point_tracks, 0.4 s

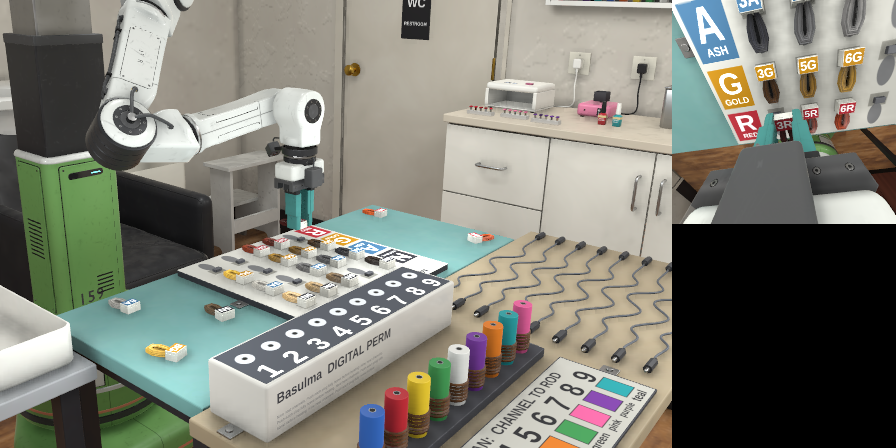R -73 -6 1408, -2 95 31, -62 23 -75, 24. Base. Camera 494, 2 -95 -31
0: (298.8, 161.2, 1.371)
1: (305.9, 217.5, 1.424)
2: (291.3, 222.5, 1.391)
base: (0.000, 0.000, 0.000)

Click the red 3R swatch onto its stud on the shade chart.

0: (300.5, 169.2, 1.393)
1: (303.7, 225.7, 1.438)
2: (297.0, 228.0, 1.423)
